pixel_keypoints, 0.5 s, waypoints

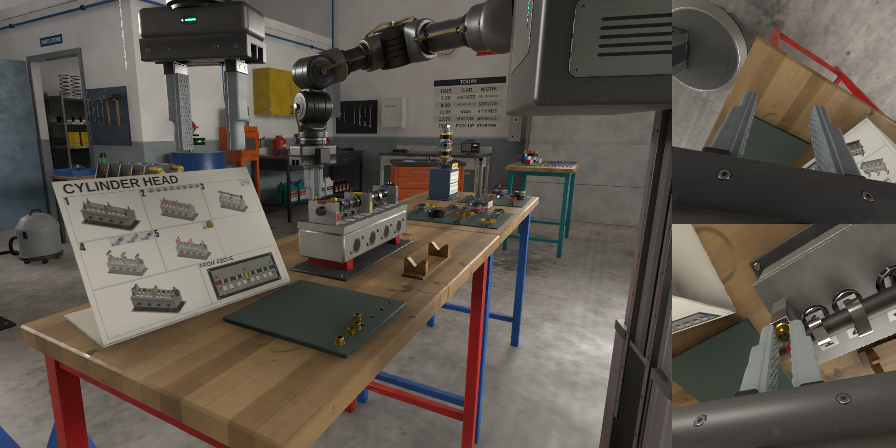R -55 -74 1085, 0 98 21, 73 -14 66, 12. L -129 -87 444, 0 98 20, -97 -5 23, 48. Base. Camera 343, 0 -98 -21

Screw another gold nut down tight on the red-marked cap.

R476381500473454514480454486 L365182501 B500500500
